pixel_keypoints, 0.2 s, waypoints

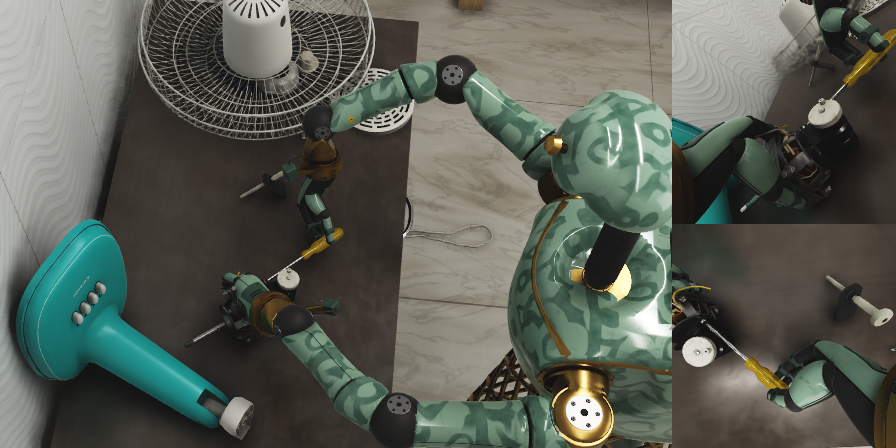R -16 23 1800, 34 94 9, -43 7 90, 10, tips 12 27 104, 18 50 106, 4 50 105. L -134 128 1735, -15 39 91, 60 76 -23, 71, tips 4 1 103, 19 -84 106, 4 -81 105. Camera 1615, 3 -50 -86

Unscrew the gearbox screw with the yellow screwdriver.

R492436457493525502485515493t503517495i499486494m500496498 L420582502429650503401593502t511452490i498531502m500517499
